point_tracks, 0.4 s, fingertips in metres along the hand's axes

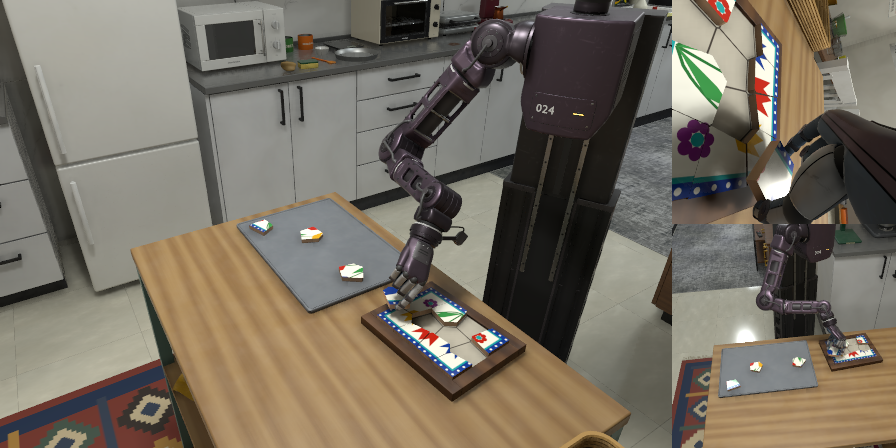R 125 141 997, -46 74 49, -10 50 -86, 32, tips 13 9 104, 12 69 105, 6 37 53, -8 35 48, -18 35 43. Base. Camera 683, -2 -87 -50
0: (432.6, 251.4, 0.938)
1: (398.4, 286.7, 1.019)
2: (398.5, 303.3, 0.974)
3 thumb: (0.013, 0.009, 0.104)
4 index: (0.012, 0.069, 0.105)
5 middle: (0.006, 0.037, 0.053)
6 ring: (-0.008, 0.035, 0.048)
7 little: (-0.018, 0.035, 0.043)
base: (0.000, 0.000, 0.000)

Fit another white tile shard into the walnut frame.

0: (483.6, 271.8, 0.886)
1: (443.7, 319.2, 0.938)
2: (453.9, 331.9, 0.908)
3 thumb: (0.013, 0.020, 0.103)
4 index: (0.013, 0.059, 0.105)
6 ring: (-0.009, 0.036, 0.047)
